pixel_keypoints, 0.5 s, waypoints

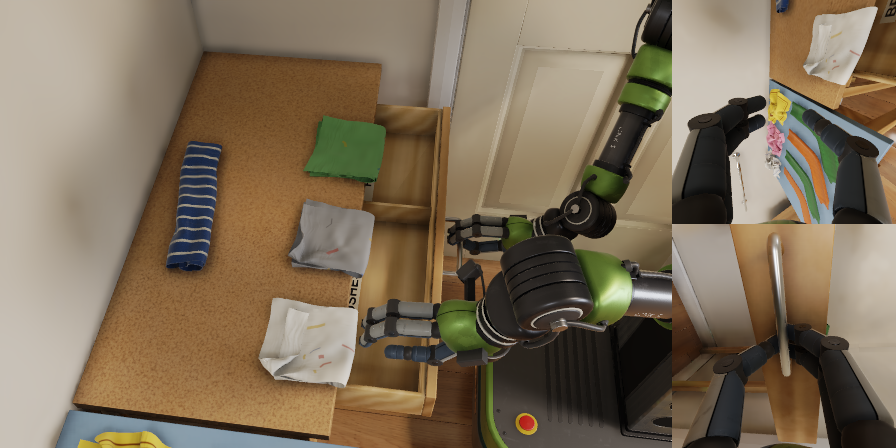R 222 23 1209, -99 -1 14, -11 -57 -81, 0, tips 0 -4 143, 12 0 144, -12 0 143. L 59 144 794, -82 21 53, 55 54 64, 40, tips 0 29 145, 12 -28 147, -12 -28 146. Base. Camera 1697, -3 -57 -82

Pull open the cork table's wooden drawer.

R693520497626523497627514497t500522486i500485491m500486492 L638654500559689501533656498t500501500i500500500m500499500
